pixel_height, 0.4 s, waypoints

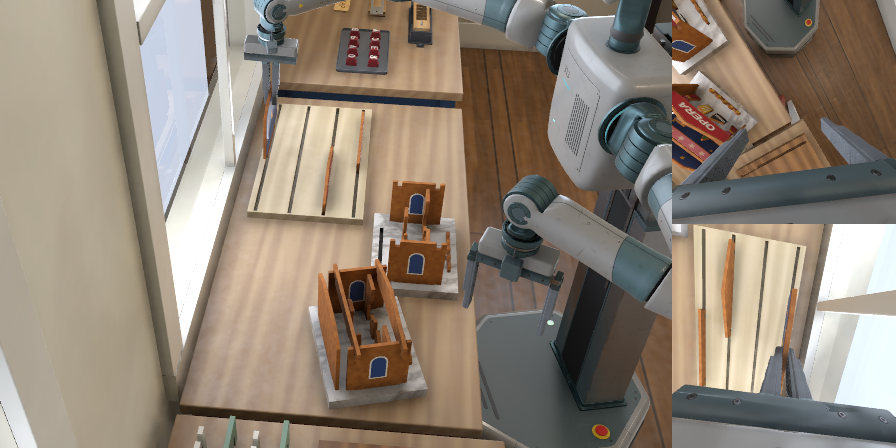R -138 1146 1817, -4 100 0, -100 -4 8, 7. L 332 1086 1021, 0 100 0, 89 0 -46, 128. Base. Camera 1343, 2 65 76, 100 -3 0

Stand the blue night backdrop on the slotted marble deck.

R303115225500500499493 L503312257 B500500500
